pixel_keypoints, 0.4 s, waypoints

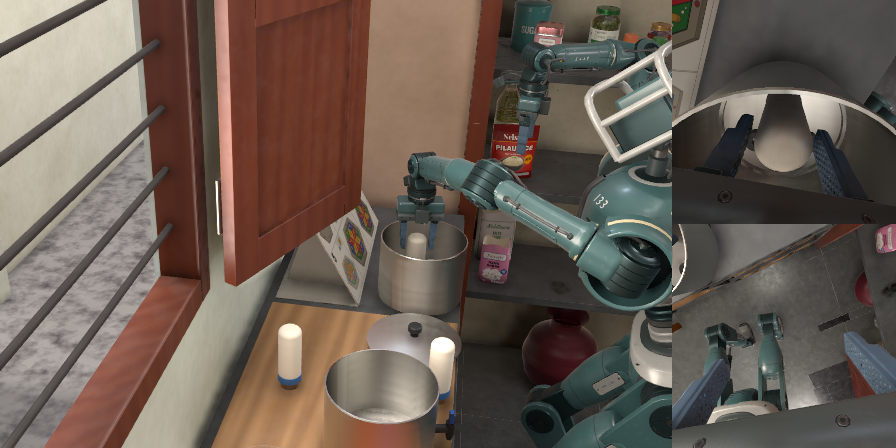R 464 -204 1993, -3 88 47, 35 -43 83, 110. L 199 47 2000, -3 88 47, 100 2 4, 57. Base. Camera 1092, 3 -88 -47

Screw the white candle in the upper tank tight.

R694305500 L583462500590527500568527500 B500500500
